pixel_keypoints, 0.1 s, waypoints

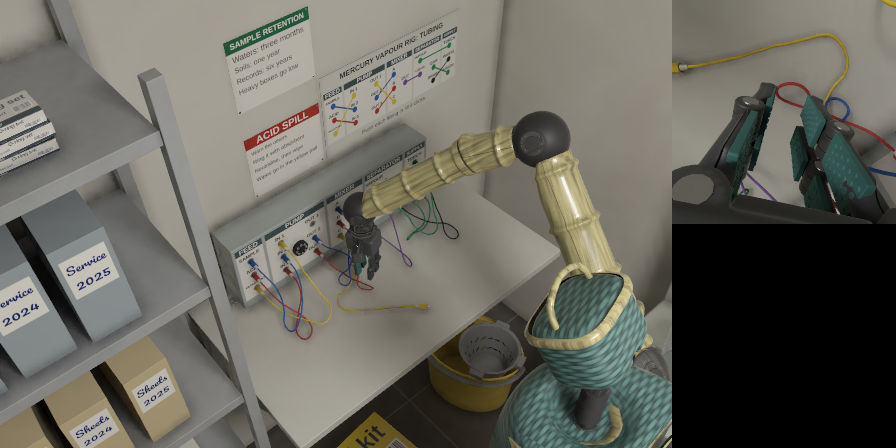R 83 117 1873, 10 66 74, -87 -30 39, 26. Base. Camera 1539, -7 -70 -71

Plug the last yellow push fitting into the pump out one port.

R537533504547583501535570505 B500500500
